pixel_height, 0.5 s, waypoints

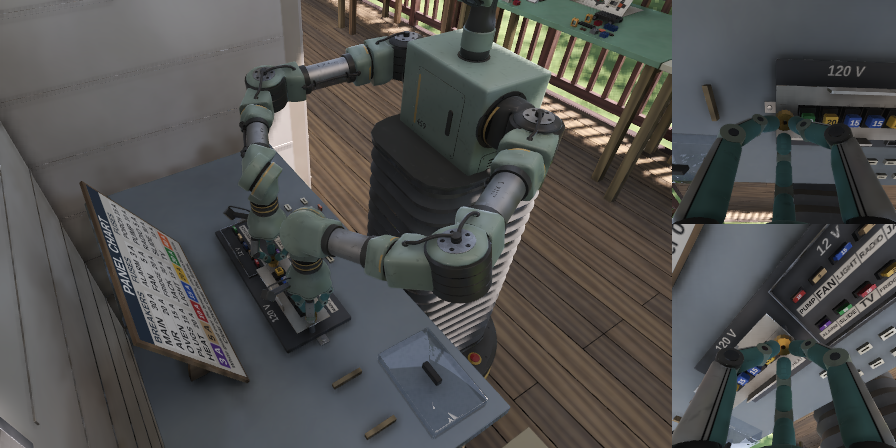R -158 806 735, 0 100 0, 69 0 72, 13, tips 0 -14 147, 13 8 147, -12 7 146. L -59 804 574, 0 100 0, -90 0 44, 13, tips 0 15 147, 13 -7 147, -12 -7 147. Base. Camera 901, 0 69 72, 100 1 0

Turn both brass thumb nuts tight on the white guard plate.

R271254095500354499501t500499500i500500500m500500500 L310309095500349500501t500500500i500500500m500500500 B500500500
